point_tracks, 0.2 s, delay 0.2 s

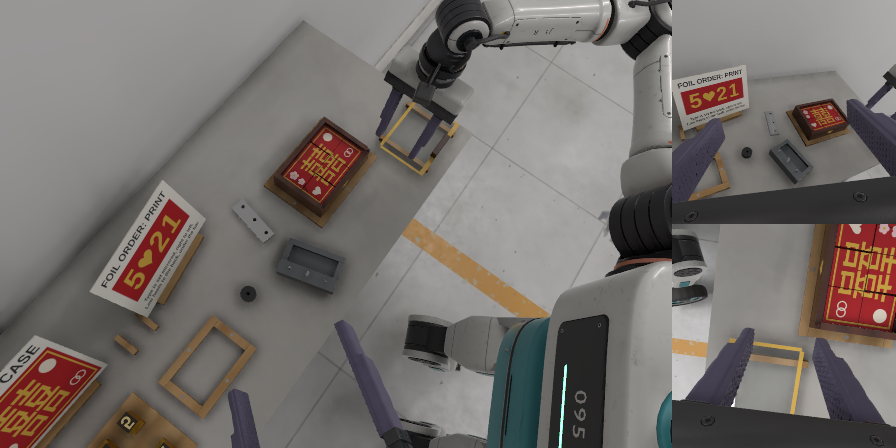R 114 -154 856, -22 45 86, -81 -58 10, 62. L -46 152 490, -33 -67 67, 82 -56 -15, 128. Camera 859, 9 -30 -95
0: (422.6, 93.1, 0.752)
1: (416.2, 151.3, 0.852)
2: (379.4, 126.1, 0.860)
10: (328.3, 488.8, 0.409)
11: (349.5, 331.5, 0.478)
12: (235.6, 404.1, 0.501)

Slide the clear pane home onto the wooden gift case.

0: (473.4, 82.4, 0.817)
1: (455.9, 146.8, 0.895)
2: (420.4, 122.9, 0.904)
10: (328.2, 489.0, 0.409)
11: (349.2, 331.6, 0.478)
12: (235.4, 404.4, 0.501)
